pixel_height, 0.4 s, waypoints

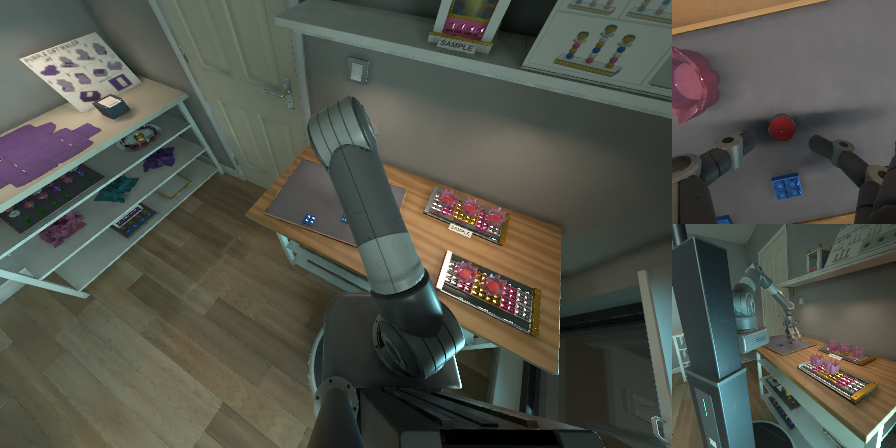R 110 765 638, 5 100 -3, 80 -5 -60, 59, tips 0 -44 169, 30 124 157, 0 39 168, -30 124 157. Camera 824, 0 85 53, 100 0 0

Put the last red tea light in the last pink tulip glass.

R360192057500500500489t500504494i500501500m500493492r500501500
